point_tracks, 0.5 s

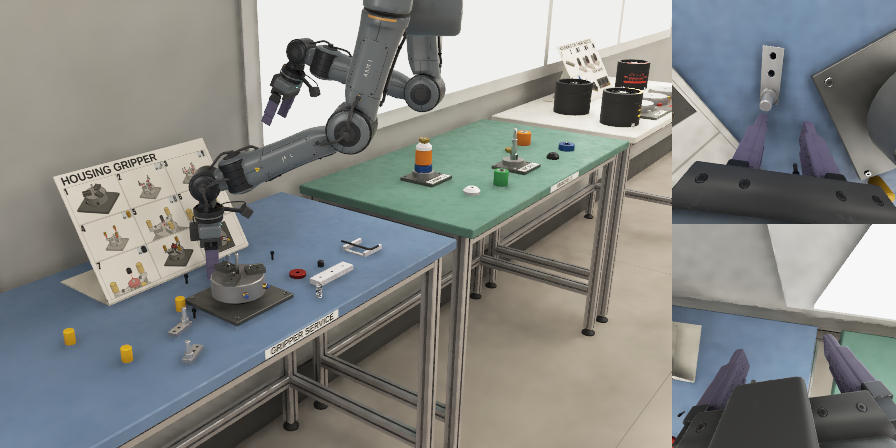R -176 -313 2099, -40 78 48, 37 -34 87, 94. L -288 104 1699, 1 93 36, 17 35 -92, 40. Base. Camera 727, -1 -93 -36
0: (289.3, 78.5, 2.041)
1: (265.3, 119.3, 2.049)
2: (282.6, 110.9, 2.148)
10: (208.5, 219.6, 1.656)
11: (212.5, 272.8, 1.672)
12: (212.0, 262.2, 1.727)
base: (0.000, 0.000, 0.000)

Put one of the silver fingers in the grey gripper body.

0: (289.4, 78.8, 2.042)
1: (265.4, 119.6, 2.050)
2: (282.7, 111.2, 2.148)
10: (213.4, 200.6, 1.648)
11: (217.5, 254.3, 1.663)
12: (216.6, 244.3, 1.719)
